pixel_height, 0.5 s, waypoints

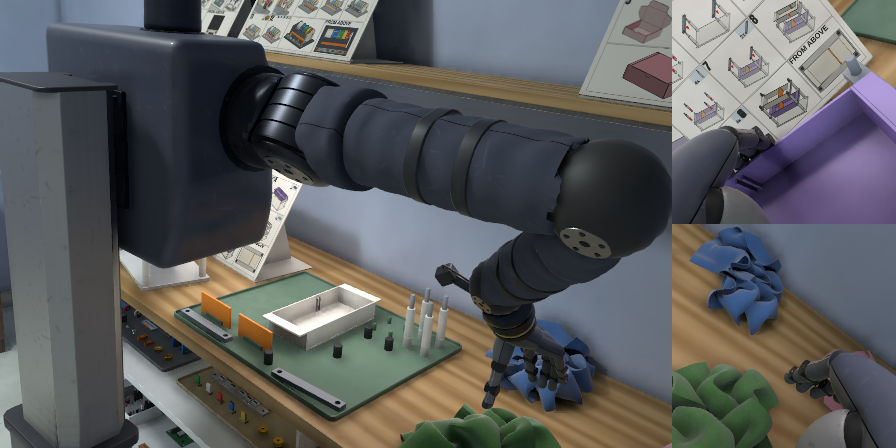R 302 501 805, 0 100 0, 78 0 62, 96, tips 15 -12 123, 21 106 124, 4 106 125, -13 107 122, -28 104 102. L -413 548 1519, 1 100 -1, -86 0 -52, 96, tips 16 13 122, 21 -111 120, 4 -110 125, -12 -110 121, -28 -104 102. Base. Camera 653, 2 31 95, 100 -8 0

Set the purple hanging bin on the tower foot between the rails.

R513387152 L158228104500500500500t500502500i500498498m500498499r500498499l500499500 B500500500
